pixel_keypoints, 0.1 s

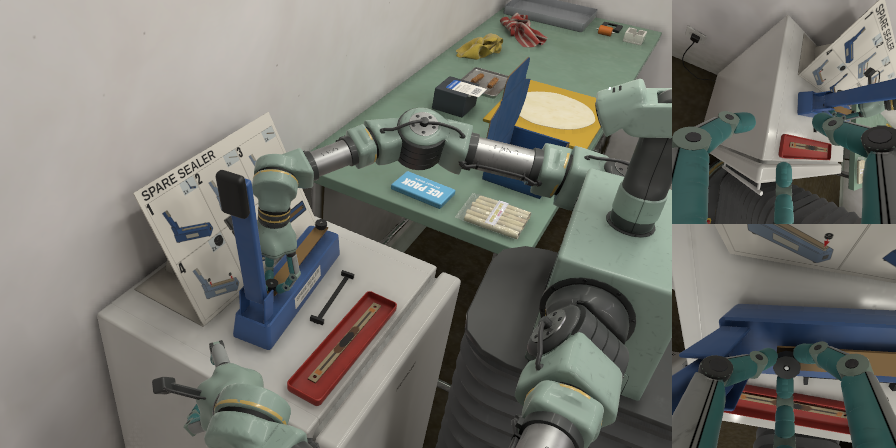R -128 118 1291, -9 84 54, 79 -27 55, 21, tips 0 -16 146, 19 9 146, -16 11 146. L -159 232 927, -28 7 96, -21 -98 1, 63, tips 0 40 146, 34 -20 147, -34 -20 147. Base. Camera 968, 6 -80 -59

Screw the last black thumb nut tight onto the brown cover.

R438513500429588508442589492t500506497i487497495m509493496 L398767500381698500394787500t500500500i500500500m500500500 B500500500
